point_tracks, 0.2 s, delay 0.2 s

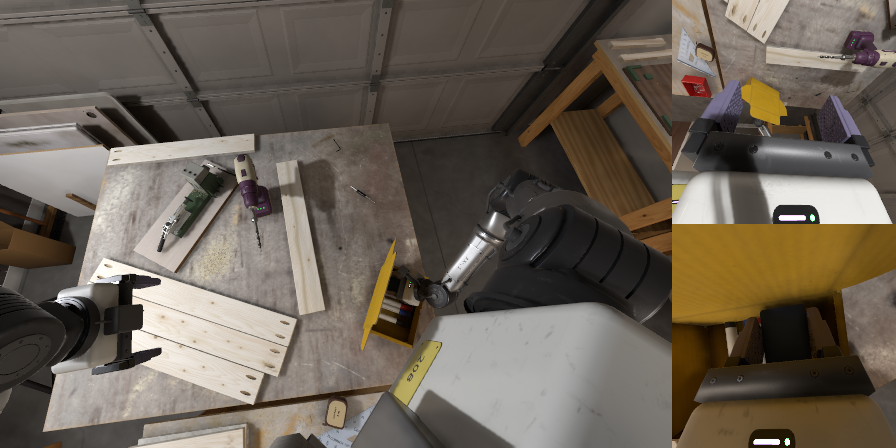R 181 199 871, -70 1 71, 34 -88 34, 53. L -296 145 403, 9 24 97, -18 -95 25, 94. Base. Head -52 69. Camera 1818, 0 -36 -93
0: (423.1, 289.1, 0.785)
1: (386.2, 293.5, 0.859)
2: (392.2, 272.5, 0.884)
10: (55.7, 328.7, 0.287)
11: (143.3, 279.8, 0.417)
12: (143.0, 356.9, 0.388)
base: (0.000, 0.000, 0.000)
head: (-0.908, 1.199)

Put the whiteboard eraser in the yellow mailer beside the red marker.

0: (419.7, 290.7, 0.820)
1: (384.0, 296.9, 0.891)
2: (390.9, 272.5, 0.921)
10: (55.6, 328.7, 0.287)
11: (143.2, 279.8, 0.417)
12: (142.9, 356.9, 0.388)
